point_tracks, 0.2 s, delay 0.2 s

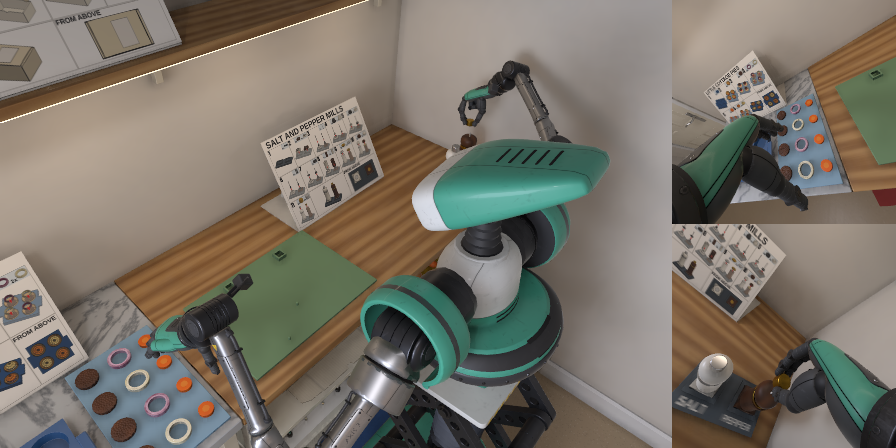R 444 -340 1629, 0 76 64, -78 -40 48, 16, tips 15 31 124, 24 60 126, 6 64 126, -10 43 56, -22 42 51. L -276 249 931, 0 76 65, 88 31 -36, 96, tips 15 12 123, 21 -106 124, 4 -106 125, -13 -107 122, -28 -104 102. Base. Camera 1037, 0 -76 -65
0: (475.8, 86.0, 1.552)
1: (474.2, 121.9, 1.620)
2: (464.2, 118.6, 1.638)
3: (0.015, 0.031, 0.124)
4: (0.024, 0.060, 0.126)
5: (0.006, 0.064, 0.126)
6: (-0.010, 0.043, 0.056)
7: (-0.022, 0.042, 0.051)
10: (175.9, 314.5, 0.852)
11: (213.4, 367.5, 0.910)
12: (165.8, 342.6, 0.951)
13: (0.015, 0.012, 0.123)
14: (0.021, -0.106, 0.124)
15: (0.004, -0.106, 0.125)
16: (-0.013, -0.107, 0.122)
17: (-0.028, -0.104, 0.102)
base: (0.000, 0.000, 0.000)

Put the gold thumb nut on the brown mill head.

0: (475.2, 85.7, 1.548)
1: (471.7, 120.9, 1.621)
2: (465.8, 118.9, 1.631)
3: (0.015, 0.040, 0.123)
4: (0.023, 0.056, 0.124)
5: (0.006, 0.058, 0.124)
10: (174.3, 316.2, 0.851)
11: (212.2, 369.0, 0.909)
12: (164.6, 344.1, 0.951)
base: (0.000, -0.022, 0.000)
